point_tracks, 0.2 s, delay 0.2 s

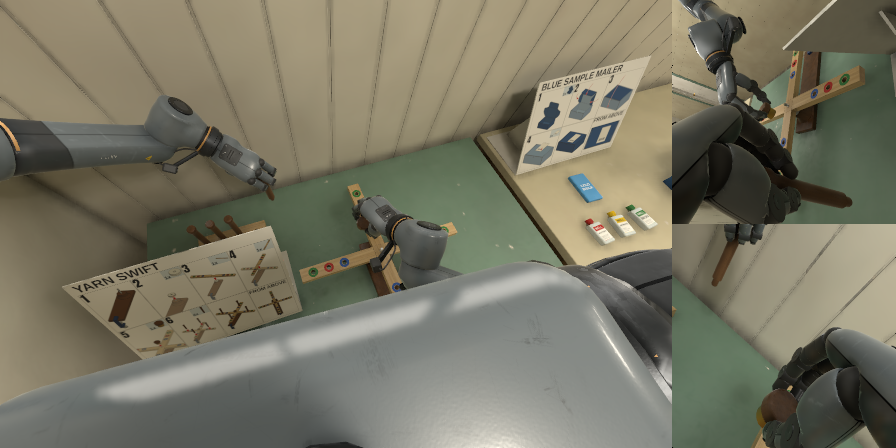R 74 -2 682, -12 24 96, -46 -87 16, 26, tips 17 27 123, 26 69 125, 6 69 125, -14 63 121. L -188 -107 666, 24 15 96, -84 -46 28, 8, tips 16 -36 122, 25 -59 124, 6 -62 124, -13 -56 121. Base. Head -14 64. Camera 790, 0 -44 -90
0: (376.3, 208.4, 0.567)
1: (367.9, 230.2, 0.678)
2: (359.4, 214.5, 0.686)
3: (0.017, 0.027, 0.123)
4: (0.026, 0.069, 0.125)
5: (0.006, 0.069, 0.125)
6: (-0.014, 0.063, 0.121)
10: (230.8, 162.4, 0.551)
11: (255.8, 177.9, 0.670)
12: (264.4, 182.5, 0.662)
13: (0.016, -0.036, 0.122)
14: (0.025, -0.059, 0.124)
15: (0.006, -0.062, 0.124)
16: (-0.013, -0.056, 0.121)
base: (0.000, 0.000, 0.000)
head: (-0.250, 1.120)

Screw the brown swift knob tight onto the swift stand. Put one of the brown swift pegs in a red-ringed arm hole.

0: (392.6, 219.7, 0.570)
1: (386.0, 244.8, 0.674)
2: (378.7, 235.4, 0.684)
3: (0.021, 0.052, 0.114)
4: (0.025, 0.053, 0.120)
5: (0.006, 0.060, 0.122)
10: (230.7, 162.4, 0.551)
11: (257.0, 178.5, 0.669)
12: (263.1, 181.8, 0.663)
13: (0.020, -0.056, 0.115)
14: (0.024, -0.047, 0.119)
15: (0.006, -0.053, 0.120)
16: (-0.014, -0.056, 0.121)
